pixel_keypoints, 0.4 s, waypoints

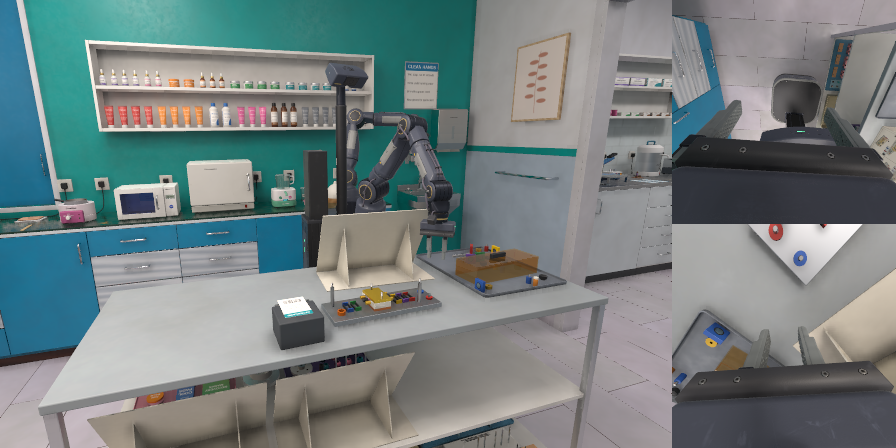R 349 108 1291, 2 97 23, -92 -8 39, 36. L 420 -341 2056, 1 97 23, 26 22 -94, 110. Base. Camera 537, -1 -97 -23

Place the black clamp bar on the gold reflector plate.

R627488573633534581617534563 L575374500580408500569406500 B500500500
